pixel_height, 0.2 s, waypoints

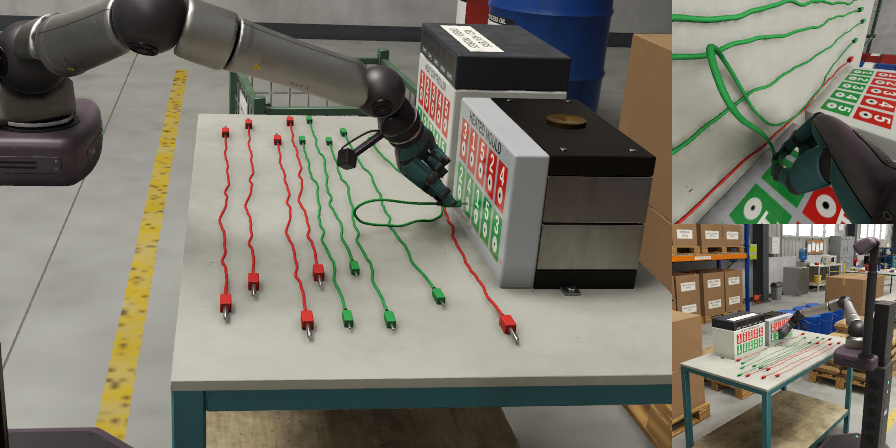R 202 518 1497, 73 67 -13, -16 34 93, 1, tips 16 35 124, 17 57 126, 6 45 63, -10 43 56, -22 42 51. Base. Camera 574, 2 36 93, 100 -5 0

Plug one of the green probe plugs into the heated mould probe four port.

R449198057500500500499t502510497i501491497m500500500r500500500l501499500
